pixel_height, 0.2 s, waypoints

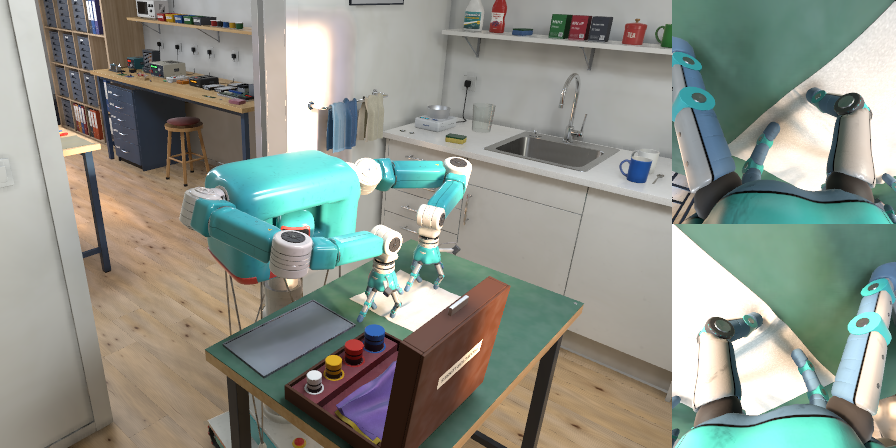R 146 834 1294, 0 100 0, -75 0 66, 47, tips 0 -39 124, 95 0 110, 0 22 122, -96 0 108. L 293 835 1455, 0 100 -1, 75 -1 -66, 42, tips 0 40 124, 96 0 108, 0 -16 122, -96 0 108. Base. Camera 847, 1 41 91, 100 -2 0

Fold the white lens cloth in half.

R378308009501500501496t500501500i502500499m500498501r500500500 L422280009501499501485t500499500i500500500m500503501r500500500 B500500501
